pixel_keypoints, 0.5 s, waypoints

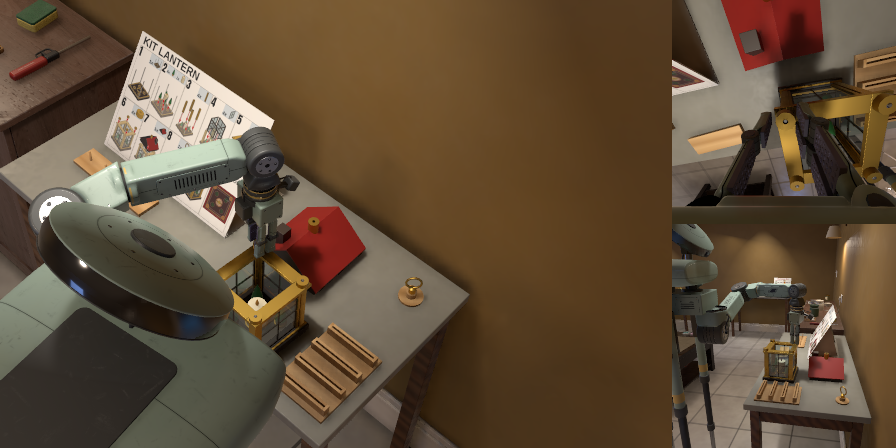R -154 32 1717, -9 65 75, 59 64 -49, 31. Base. Camera 1504, 8 -65 -75

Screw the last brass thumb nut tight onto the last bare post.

R424462499409525489435521509 B500500500
